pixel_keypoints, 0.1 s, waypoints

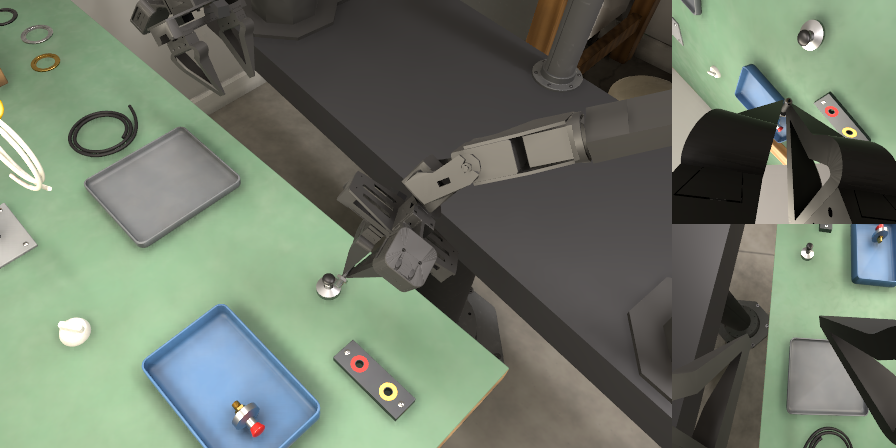R -144 -202 802, 39 84 38, -49 54 -68, 66. L 18 55 687, -58 57 58, 77 61 17, 5. Camera 706, 1 -60 -80

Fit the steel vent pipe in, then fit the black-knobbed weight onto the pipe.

R355158499 L582489486525582494511569493
